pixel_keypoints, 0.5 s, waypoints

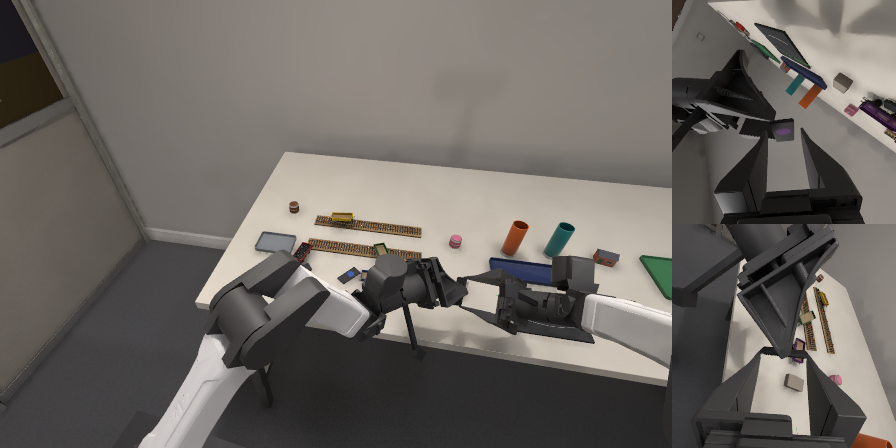R 279 146 711, -61 5 79, 29 -92 28, 61. L 255 145 719, 89 -24 39, -37 11 92, 44. Camera 714, 0 -75 -66

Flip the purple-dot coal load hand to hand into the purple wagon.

R696600498636618511641567503 L561638485597608488617611487
